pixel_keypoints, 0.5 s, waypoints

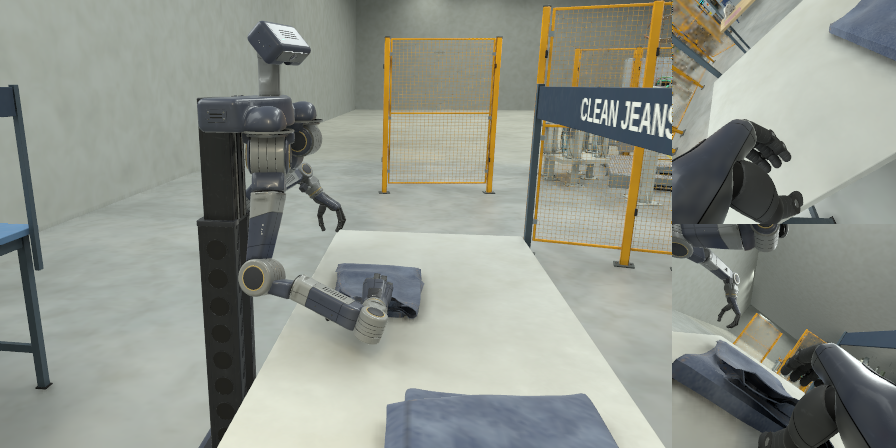R 98 208 1479, 11 40 91, 9 -92 39, 72, tips 15 3 124, 21 90 125, 4 90 125, -12 90 121, -28 92 108. L -21 16 2089, 0 97 24, -99 -3 14, 37, tips 15 -21 124, 21 -73 126, 4 -73 126, -12 -73 122, -28 -75 109. Base. Camera 616, 0 -97 -25

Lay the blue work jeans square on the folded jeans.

R534587526535631523537588523t500500500i500500500m500500500r500500500 L494459500486504500501505500t500500500i500500499m500500500r500500500l500500500 B500500500
